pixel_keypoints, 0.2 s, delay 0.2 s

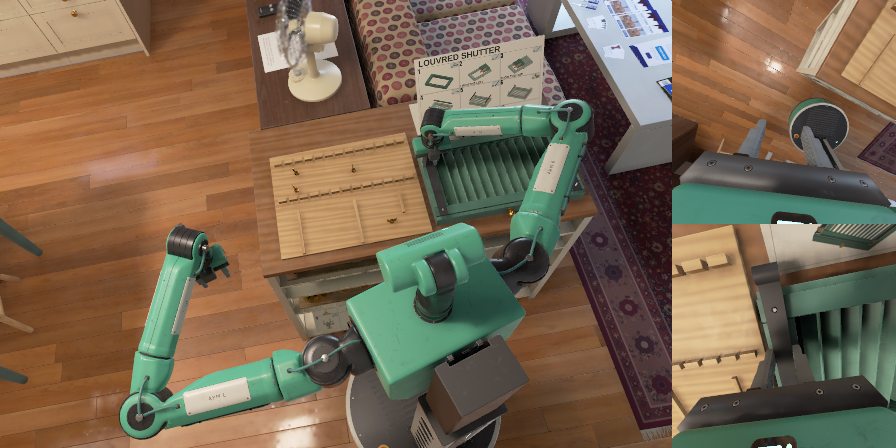R 306 -203 1700, 9 44 90, 98 -19 -1, 26. L -316 141 1359, 10 46 88, 90 -42 12, 52. Base. Camera 1504, -10 -46 -88

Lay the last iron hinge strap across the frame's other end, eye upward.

R594375504589408503594407503 L364551500 B500500500
